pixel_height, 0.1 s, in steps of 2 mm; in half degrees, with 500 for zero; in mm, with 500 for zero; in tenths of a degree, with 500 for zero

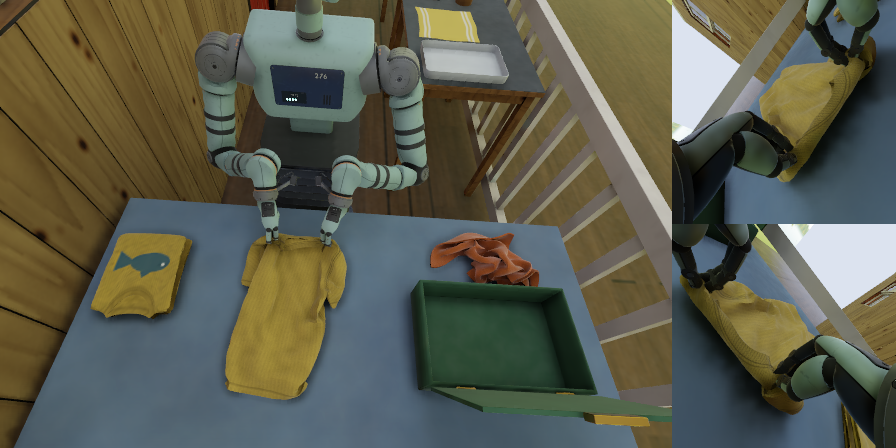R -133 832 476, 0 99 -12, 10 -12 -99, 0, tips 11 41 101, 18 45 104, 2 49 105. L 20 832 469, -1 99 -12, 30 11 95, 0, tips 14 -37 103, 17 -49 105, 4 -45 104. Base. Camera 1697, 4 85 53, 100 -5 0

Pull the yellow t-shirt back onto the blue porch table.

R275229424507500500501t507527482i498479488m502488493 L328233423506500499500t501487494i499513495m500503498 B500500500
